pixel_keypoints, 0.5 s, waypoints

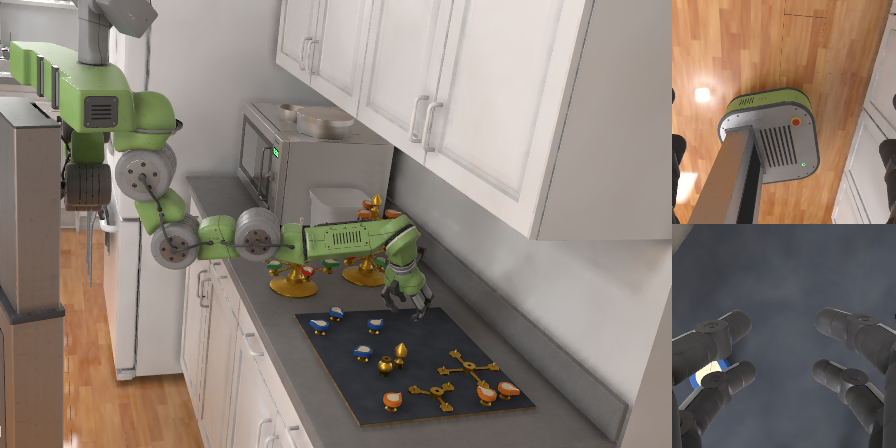R 176 201 1822, 16 70 70, 81 31 -49, 38, tips 18 -27 146, 18 27 147, -18 26 147, -18 -27 147. L -785 -29 2268, -13 93 35, 91 -2 41, 126, tips 18 74 147, 18 -74 147, -18 -74 147, -18 74 147. Base. Camera 893, 13 -93 -35

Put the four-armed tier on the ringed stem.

R590608485615649473622669454t500501500i500500500m500500500r500500500 L241428500 B500500500
